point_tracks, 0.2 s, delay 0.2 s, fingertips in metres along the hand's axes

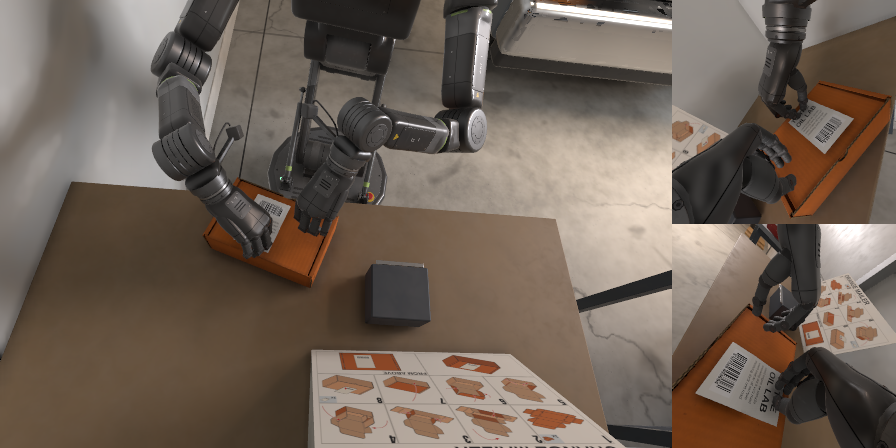R -165 28 719, -14 53 84, 88 45 -14, 6, tips 15 35 124, 21 56 125, 4 57 125, -13 58 122, -27 60 110. L -48 -17 732, -10 43 90, 60 -69 40, 16, tips 15 -31 124, 21 -62 125, 4 -62 126, -13 -62 122, -28 -65 109. Base. Camera 1570, 10 -41 -90
0: (248.8, 202.4, 0.618)
1: (246.7, 234.0, 0.721)
2: (257.9, 240.1, 0.717)
3 thumb: (0.015, 0.035, 0.124)
4 index: (0.021, 0.056, 0.125)
5 middle: (0.004, 0.057, 0.125)
6 ring: (-0.013, 0.058, 0.122)
7 little: (-0.027, 0.060, 0.110)
10: (314.6, 183.5, 0.624)
11: (317.0, 208.7, 0.739)
12: (305.8, 220.9, 0.724)
13 thumb: (0.015, -0.031, 0.124)
14 index: (0.021, -0.062, 0.125)
15 middle: (0.004, -0.062, 0.126)
16 ring: (-0.013, -0.062, 0.122)
17 little: (-0.028, -0.065, 0.109)
base: (0.000, 0.000, 0.000)

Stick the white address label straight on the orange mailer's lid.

0: (249.2, 204.4, 0.625)
1: (246.4, 234.9, 0.727)
2: (258.6, 241.6, 0.723)
3 thumb: (0.014, 0.035, 0.125)
4 index: (0.021, 0.061, 0.125)
7 little: (-0.027, 0.060, 0.109)
10: (318.8, 193.6, 0.639)
11: (320.7, 215.7, 0.754)
12: (309.5, 227.5, 0.741)
15 middle: (0.004, -0.063, 0.126)
16 ring: (-0.013, -0.063, 0.122)
